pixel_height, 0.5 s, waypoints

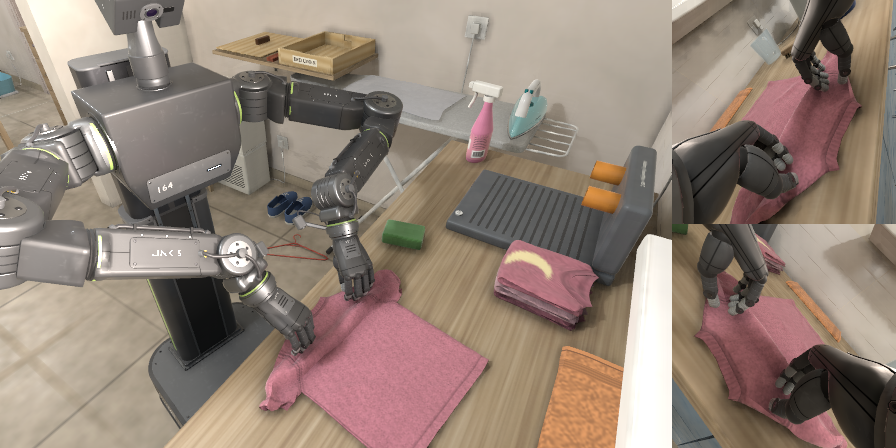R -75 620 461, 0 100 0, 94 0 -35, 14, tips 12 27 104, 17 53 105, 3 53 105, -10 53 102, -23 55 92. L 21 620 571, 0 100 0, -38 0 93, 11, tips 13 -28 104, 18 -52 105, 4 -52 105, -11 -53 102, -23 -55 92. Base. Camera 647, 0 62 79, 100 0 0

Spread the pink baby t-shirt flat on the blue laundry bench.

R295340013500500500501t500500500i500500500m500500500r500500500l500500500 L345295014500500500502t500502500i500499500m500500500r500500500l500500500 B500500500
